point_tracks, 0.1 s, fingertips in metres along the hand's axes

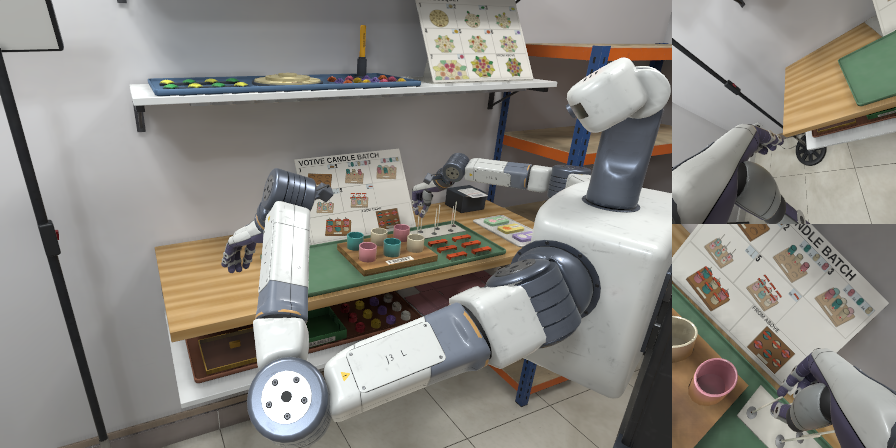R 288 -39 1573, -6 89 45, -59 -39 70, 0, tips 15 36 125, 16 59 126, 7 43 74, -10 40 66, -21 39 60. L -144 98 889, -1 92 39, 73 28 -63, 96, tips 15 12 123, 21 -106 124, 4 -106 125, -12 -107 122, -28 -104 102. Base. Camera 675, 2 -92 -39
0: (423.9, 178.9, 1.520)
1: (421.0, 212.7, 1.566)
2: (416.8, 210.5, 1.580)
3 thumb: (0.015, 0.036, 0.125)
4 index: (0.016, 0.059, 0.126)
5 middle: (0.007, 0.043, 0.074)
6 ring: (-0.010, 0.040, 0.066)
7 little: (-0.021, 0.039, 0.060)
10: (257.4, 216.0, 0.842)
11: (280.1, 284.1, 0.853)
12: (242.5, 263.4, 0.925)
13 thumb: (0.015, 0.012, 0.123)
14 index: (0.021, -0.106, 0.124)
15 middle: (0.004, -0.106, 0.125)
16 ring: (-0.012, -0.107, 0.122)
17 little: (-0.028, -0.104, 0.102)
base: (0.000, 0.000, 0.000)

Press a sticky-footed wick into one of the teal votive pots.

0: (423.8, 179.6, 1.520)
1: (420.9, 213.4, 1.566)
2: (416.7, 211.2, 1.580)
3 thumb: (0.015, 0.042, 0.125)
4 index: (0.017, 0.054, 0.126)
5 middle: (0.006, 0.043, 0.074)
6 ring: (-0.010, 0.041, 0.066)
7 little: (-0.021, 0.039, 0.059)
10: (257.4, 216.0, 0.842)
11: (280.1, 284.2, 0.852)
12: (242.5, 263.4, 0.925)
